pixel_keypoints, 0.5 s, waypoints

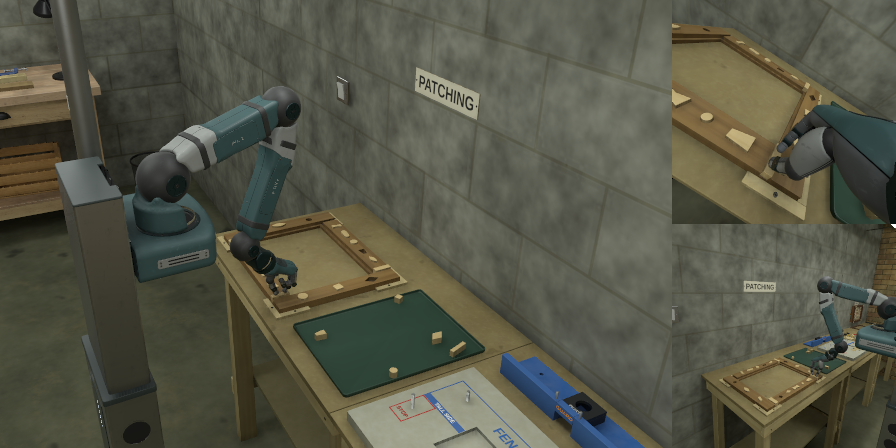R -153 183 1900, -10 77 63, 90 -21 39, 3, tips 16 34 124, 16 60 125, 6 44 72. Base. Camera 1073, 0 -89 -46

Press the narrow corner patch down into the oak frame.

R446553502442601503447599501t499503499i500500500m500500496 B500500500
